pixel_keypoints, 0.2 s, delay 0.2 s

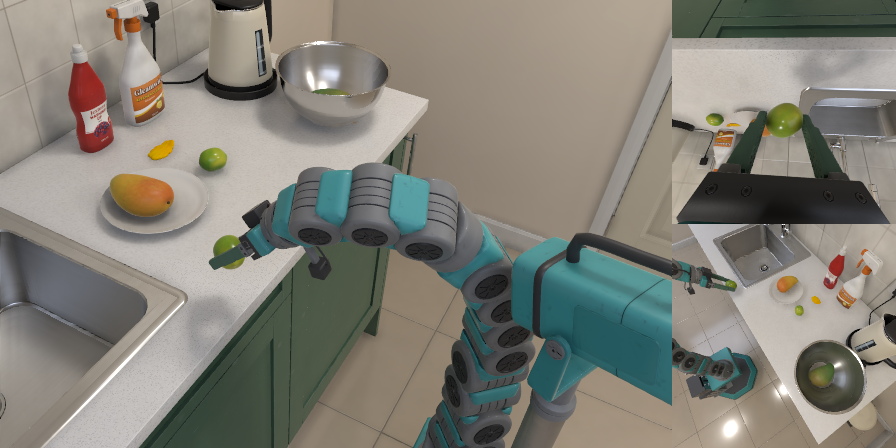R -163 43 1012, -61 28 74, -56 51 -65, 50. Camera 1707, 6 -76 -64

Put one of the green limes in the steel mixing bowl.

R435488480407504481378538483
